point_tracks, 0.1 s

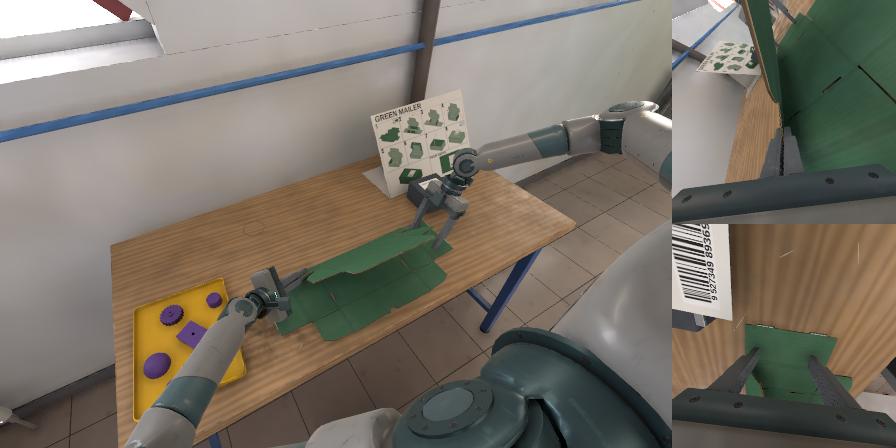R 286 35 1019, -30 80 52, 49 60 -63, 90. L -96 143 913, 46 -24 85, 36 93 7, 2. Base. Camera 762, -3 -72 -70
0: (441.8, 202.9, 0.956)
1: (413.0, 223.8, 1.053)
2: (435.9, 245.0, 0.984)
10: (275.8, 290.1, 0.810)
11: (303.1, 276.2, 0.913)
12: (300.3, 269.0, 0.912)
base: (0.000, 0.000, 0.000)

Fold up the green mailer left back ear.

0: (441.5, 207.4, 0.965)
1: (412.9, 227.5, 1.063)
2: (435.5, 249.0, 0.993)
10: (273.8, 281.3, 0.813)
11: (303.2, 273.0, 0.914)
12: (300.4, 266.6, 0.916)
